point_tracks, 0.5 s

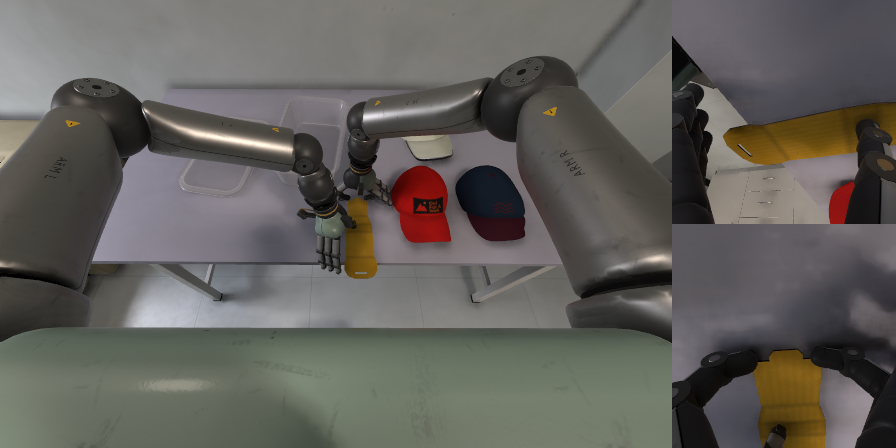R 67 -79 810, 0 49 87, 100 0 0, 41, tips 0 -30 129, 23 103 129, 0 29 130, -23 103 129. L 17 58 708, 26 62 74, 44 -76 49, 126, tips 0 75 145, 23 -74 147, 0 -74 147, -23 -74 147. Base. Head 0 60. Camera 1414, 0 -50 -87
0: (358.8, 173.6, 0.705)
1: (346.2, 198.4, 0.810)
2: (365.4, 198.3, 0.810)
3: (0.000, -0.030, 0.129)
4: (0.023, 0.103, 0.129)
5: (0.000, 0.029, 0.130)
6: (-0.023, 0.103, 0.129)
10: (329.5, 216.0, 0.619)
11: (351.7, 223.8, 0.744)
12: (329.4, 265.4, 0.673)
13: (0.000, 0.075, 0.145)
14: (0.023, -0.074, 0.147)
15: (0.000, -0.074, 0.147)
16: (-0.023, -0.074, 0.147)
base: (0.000, 0.000, 0.000)
head: (0.002, 1.047)

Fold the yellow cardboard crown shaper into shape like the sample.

0: (358.8, 174.1, 0.706)
1: (348.0, 198.8, 0.810)
2: (363.5, 198.7, 0.810)
3: (0.000, -0.024, 0.129)
5: (0.000, 0.022, 0.130)
10: (329.7, 216.5, 0.622)
11: (350.8, 226.5, 0.744)
12: (329.9, 264.7, 0.675)
13: (0.000, 0.070, 0.147)
